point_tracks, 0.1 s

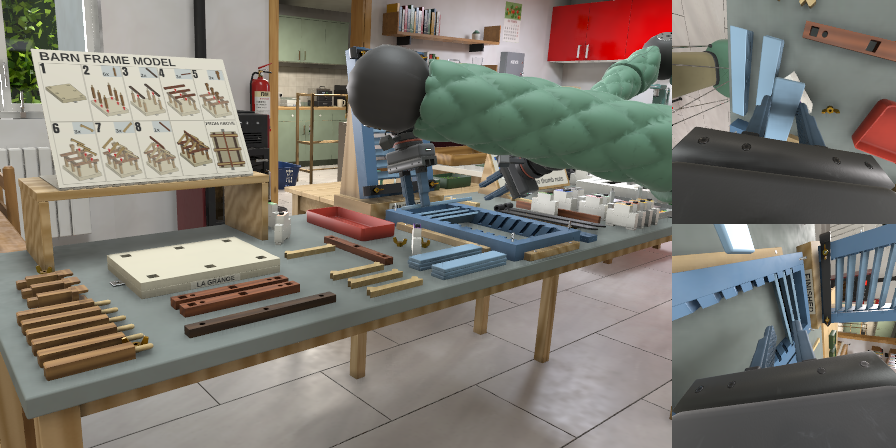R 376 -84 1419, -52 37 77, -31 -92 24, 24. L 180 -48 1266, 15 99 -1, -58 9 81, 35. Base. Camera 364, 3 -97 -23
0: (524.0, 167.6, 1.327)
1: (489.9, 197.4, 1.414)
2: (483.3, 181.3, 1.424)
10: (408.2, 147.6, 1.266)
11: (408.1, 202.8, 1.288)
12: (425.4, 199.7, 1.244)
base: (0.000, 0.000, 0.000)

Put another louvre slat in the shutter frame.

0: (532.1, 168.7, 1.273)
1: (493.5, 193.8, 1.366)
2: (488.3, 176.3, 1.372)
10: (409.4, 145.5, 1.318)
11: (414.7, 198.3, 1.324)
12: (428.3, 193.5, 1.288)
